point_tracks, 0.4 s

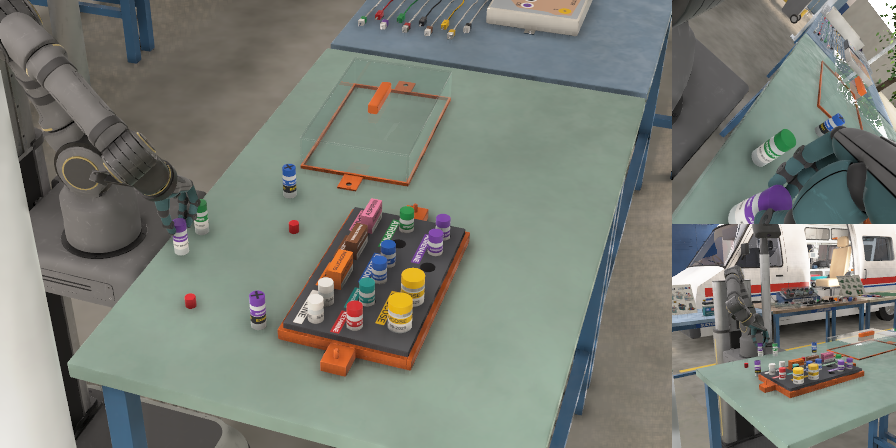R -257 -1 1824, 1 82 58, 50 -50 70, 17, tips 13 24 105, 18 54 105, 3 53 105. Camera 1120, -1 -82 -58
0: (169.9, 160.0, 1.754)
1: (170.0, 228.3, 1.811)
2: (183.6, 216.8, 1.837)
3: (0.013, 0.024, 0.105)
4: (0.018, 0.054, 0.105)
5: (0.003, 0.053, 0.105)

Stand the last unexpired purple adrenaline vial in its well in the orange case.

0: (190.7, 120.6, 1.706)
1: (192.3, 189.6, 1.768)
2: (201.7, 183.5, 1.782)
3: (0.014, 0.041, 0.100)
4: (0.018, 0.044, 0.102)
5: (0.003, 0.046, 0.104)
